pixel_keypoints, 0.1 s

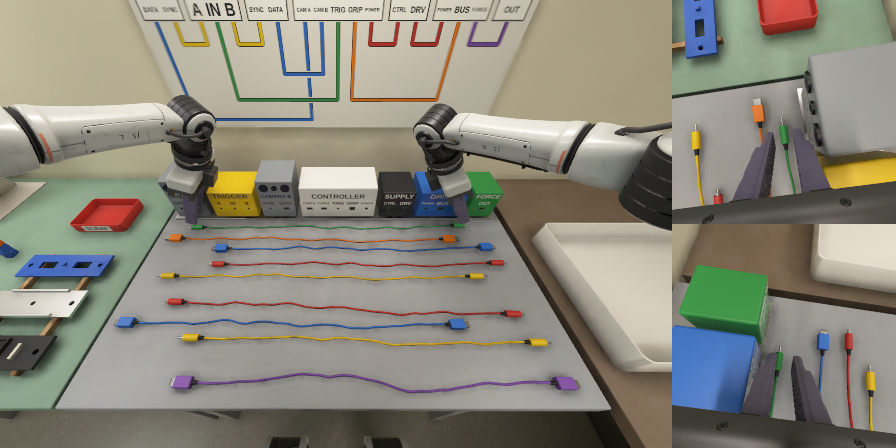R 310 -24 616, 50 58 64, 0 74 -67, 21. L -351 -25 617, -38 62 69, 1 -74 67, 25. Base. Head 0 48. Camera 497, 0 -67 -74

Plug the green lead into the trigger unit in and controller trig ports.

R612440521 L357437517362480514356500515 B500500500 E500500
